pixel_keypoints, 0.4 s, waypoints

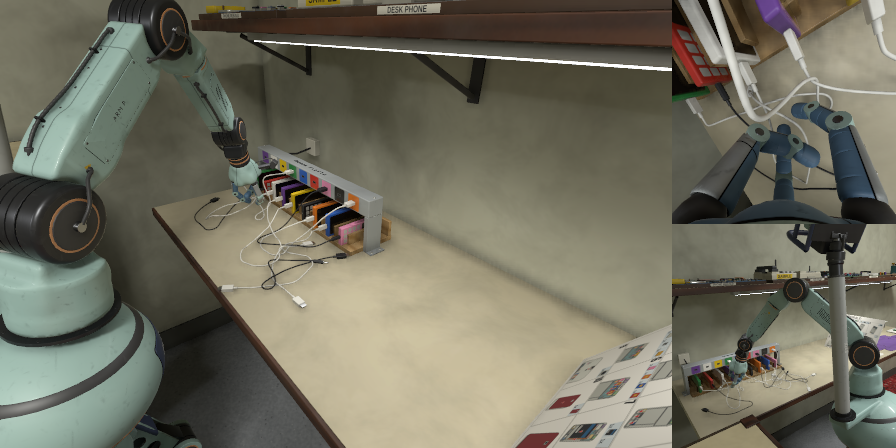R -257 -82 1194, 11 65 75, -31 74 -60, 28, tips 0 29 103, 16 9 147, -16 9 146. Base. Camera 536, 1 -89 -46

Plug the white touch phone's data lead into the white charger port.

R407417500419456493417463507t500501500i482490491m518490492 B500500500
